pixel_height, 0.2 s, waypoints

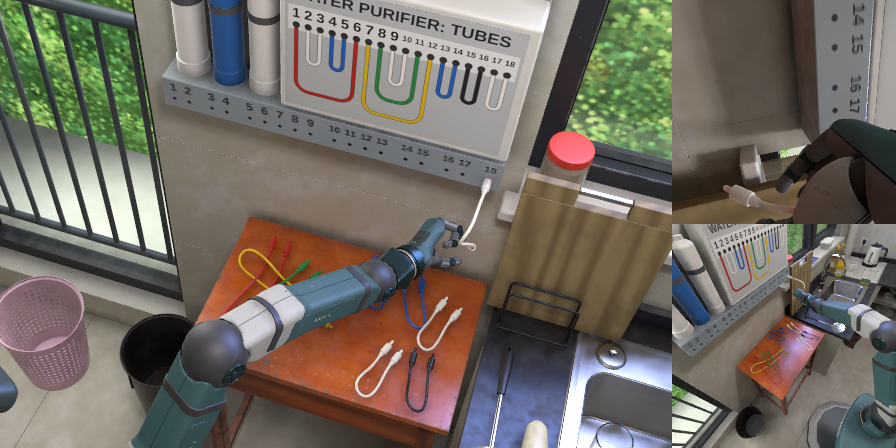R 294 1319 1018, 76 62 18, 22 -51 83, 17, tips 15 25 124, 15 69 125, 6 44 74. Base. Camera 1649, 3 78 63, 100 -4 0

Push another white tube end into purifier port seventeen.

R460245319511503509499t500501500i500499500m501500499 B500500500
